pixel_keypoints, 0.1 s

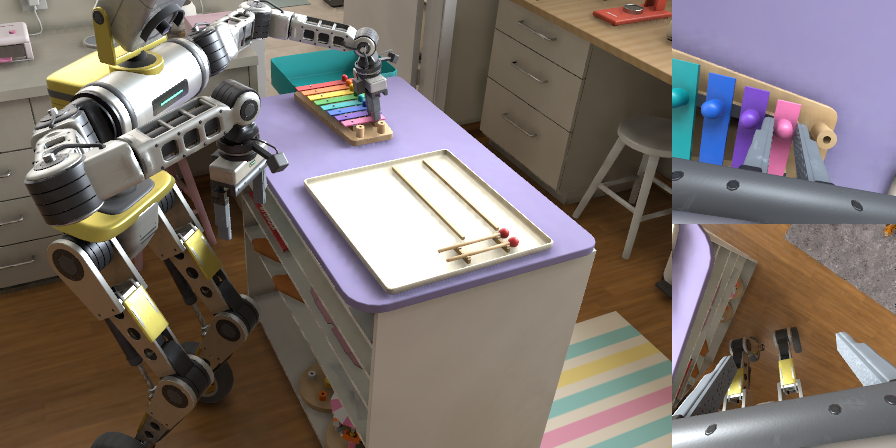R -160 -17 1237, -2 82 58, -40 52 -76, 110. L 104 -304 1972, 14 77 62, 40 53 -75, 23. Base. Camera 1719, 2 -82 -58

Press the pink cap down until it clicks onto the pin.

R403393500 L532271498541335496532324499 B500500500
